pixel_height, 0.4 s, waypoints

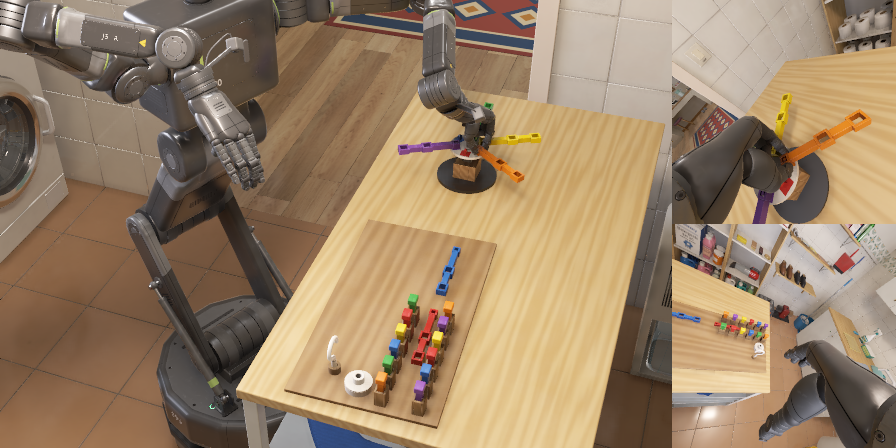R -206 974 1371, 0 100 0, 68 0 -73, 96, tips 15 -12 123, 21 106 124, 4 106 125, -13 107 122, -28 104 102. L 285 1251 1799, 6 100 0, -79 4 -61, 1, tips 14 -38 122, 16 -62 125, 7 -45 63, -10 -43 56, -22 -42 51. Base. Camera 1352, -2 63 78, 100 3 0

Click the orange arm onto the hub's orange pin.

R238164377500500500500 L478147101500501502499t505472487i506532484m500500500r500500500l500500500 B500500500
